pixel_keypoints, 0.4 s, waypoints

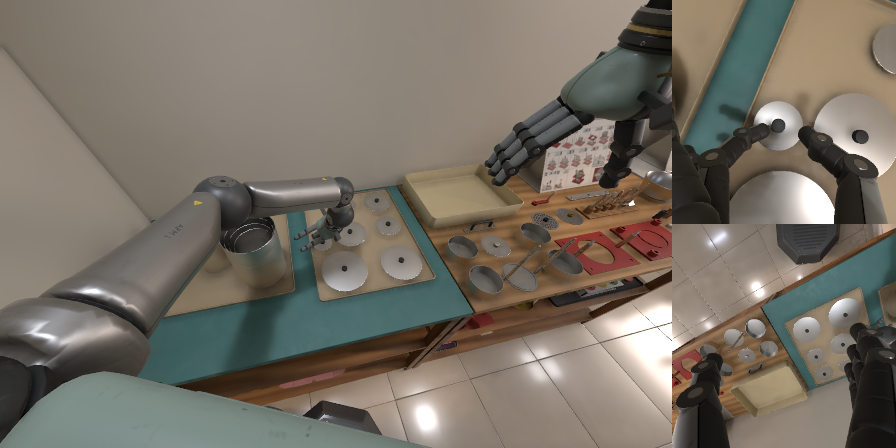R 311 -74 342, 0 67 74, -98 -13 13, 126, tips 0 -75 145, 23 74 147, 0 74 147, -23 74 147. L -42 36 884, -23 27 93, 87 -36 32, 29, tips 0 24 145, 23 -103 129, 0 -23 147, -23 -98 133. Base. Camera 752, 0 -67 -74

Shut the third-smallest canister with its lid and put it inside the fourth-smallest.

R789281501771430500660413501t500500500i500500500 L493512543492519537480527538t500500500i500500500m500500500r500496496 B500500500
